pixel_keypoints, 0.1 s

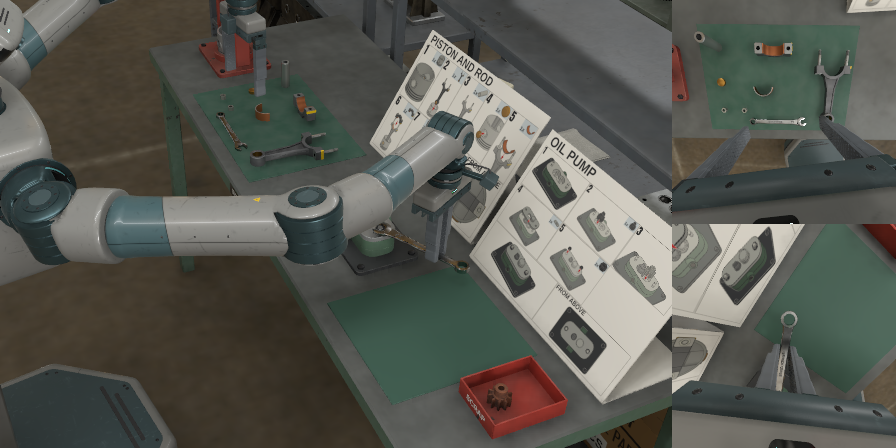R 189 51 1711, -2 79 61, -61 48 -63, 17. L -209 -336 2064, -2 79 61, 55 52 -65, 128. Base. Camera 1958, 2 -79 -61

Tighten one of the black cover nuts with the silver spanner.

R597470492594543489587550496 L407208500425301500393261500 B500500500
